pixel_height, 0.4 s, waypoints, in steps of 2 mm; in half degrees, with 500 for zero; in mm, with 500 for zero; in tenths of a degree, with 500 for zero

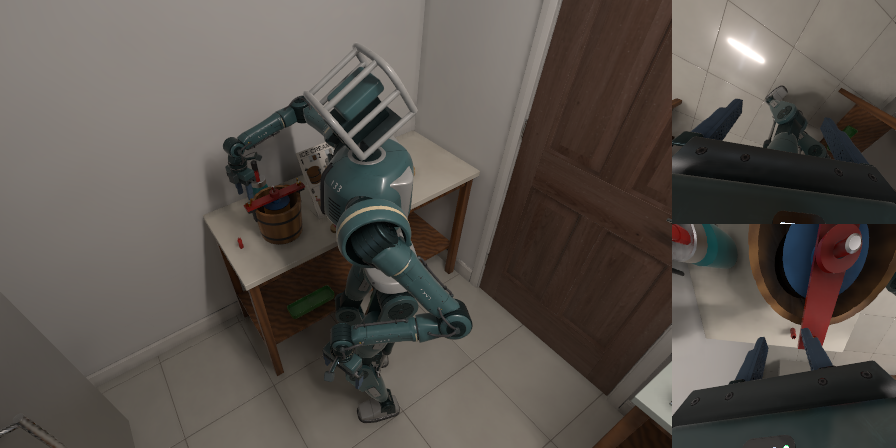R -408 959 1240, -1 100 0, 79 1 -62, 48. L -45 1186 609, -3 100 2, -77 -4 64, 110. Base. Camera 1939, -4 68 74, 100 6 0

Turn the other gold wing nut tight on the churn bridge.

R246198490500500500501 L342372376 B500500500
